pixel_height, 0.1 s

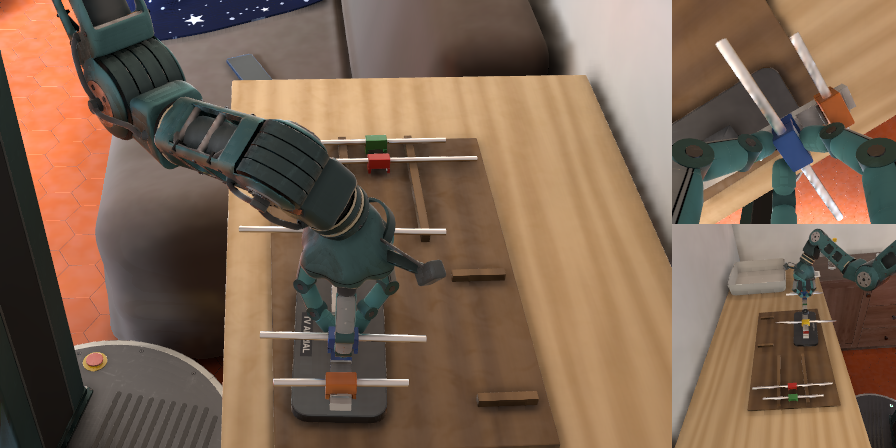R 26 771 674, -1 100 -8, -87 -5 -48, 19, tips 0 -16 151, 19 11 153, -13 7 151. Camera 916, 2 68 73, 100 -2 0

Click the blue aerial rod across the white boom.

R343328143500500500485t500504498i488493494m508496496
